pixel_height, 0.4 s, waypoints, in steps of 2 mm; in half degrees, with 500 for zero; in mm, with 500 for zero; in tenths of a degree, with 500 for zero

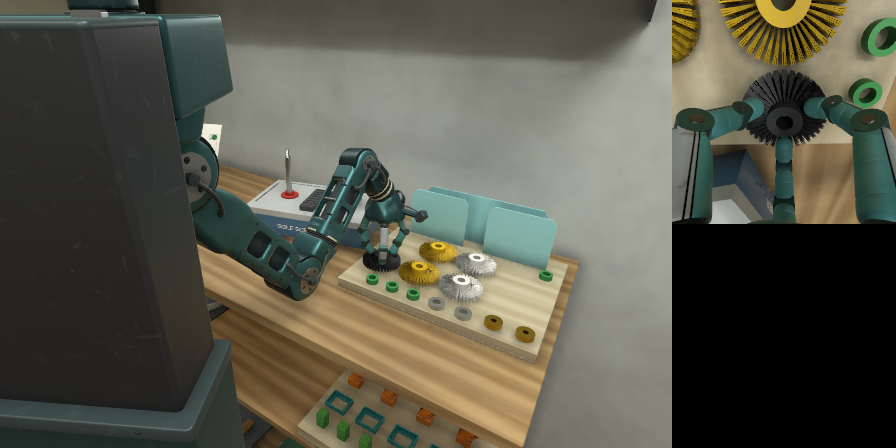R 111 511 857, 0 100 0, -91 0 -42, 45, tips 0 -31 153, 27 15 152, -26 15 152. Base. Camera 1366, 0 45 89, 100 0 0

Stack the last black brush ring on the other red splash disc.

R381251427500500500488t500507500i495496500m505497500 B500500500
